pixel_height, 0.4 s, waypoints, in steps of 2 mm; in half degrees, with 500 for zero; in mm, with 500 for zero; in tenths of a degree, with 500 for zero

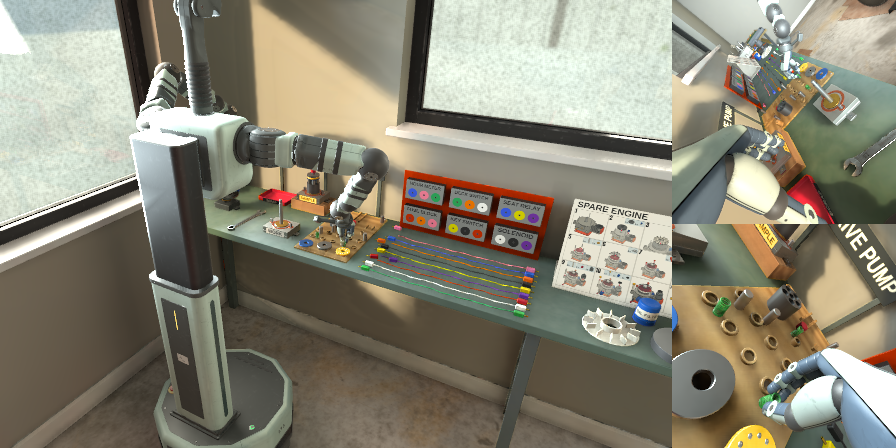R 45 824 1463, 0 100 0, 31 0 95, 7, tips 12 28 105, 20 47 106, 5 49 105, -8 34 55. L -350 625 1807, 0 100 0, -92 0 39, 81, tips 13 10 103, 18 -89 104, 3 -89 105, -11 -90 102. Base. Camera 1638, 1 46 89, 100 -2 0

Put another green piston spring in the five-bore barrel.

R341226427500500500493t500505499i500497499m500498499r500500497 L249157507500500500500 B500500500
